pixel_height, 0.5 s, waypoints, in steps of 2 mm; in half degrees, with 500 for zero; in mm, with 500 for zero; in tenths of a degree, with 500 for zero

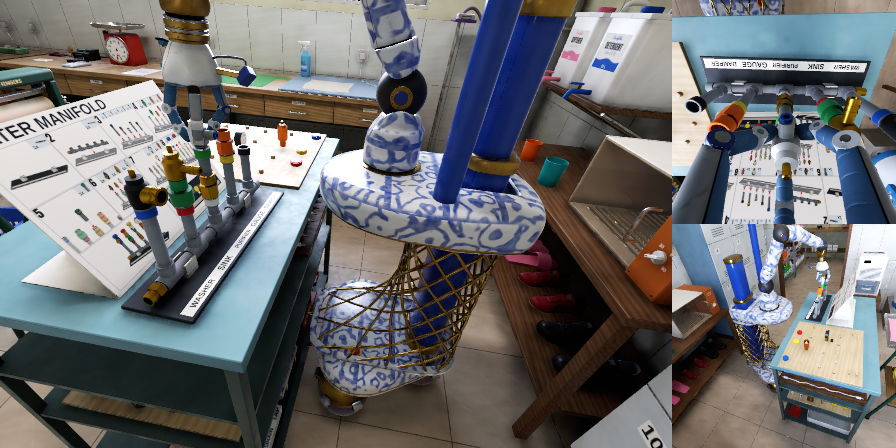R -230 203 537, -9 100 3, -64 -4 -77, 23, tips 0 -17 143, 17 13 144, -18 11 146. Base. Camera 1235, 3 58 82, 100 -6 0

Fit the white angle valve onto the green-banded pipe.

R198134516501500501485t500526485i466478474m536479470 B500500500
